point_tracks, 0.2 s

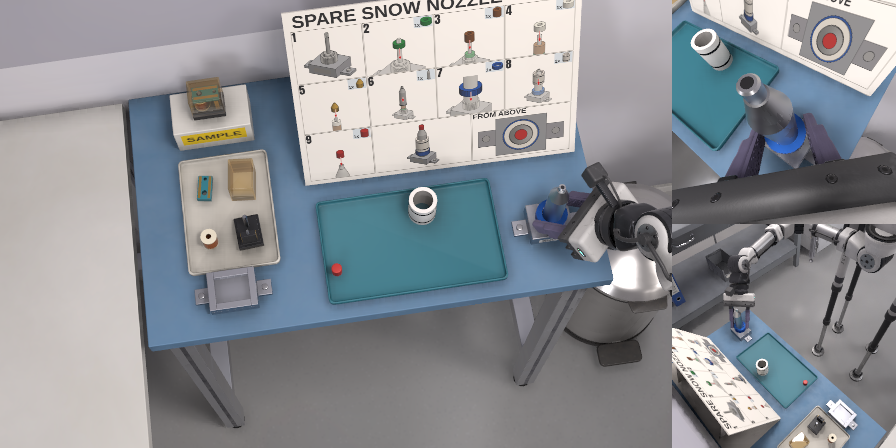R 320 -17 1652, -50 -13 86, 61 -75 25, 45. Camera 2465, -4 -35 -94
0: (609.7, 222.0, 1.549)
1: (539.3, 228.4, 1.644)
2: (564.2, 195.2, 1.660)

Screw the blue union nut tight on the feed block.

0: (598.0, 233.5, 1.544)
1: (536.4, 222.3, 1.647)
2: (568.4, 200.6, 1.657)
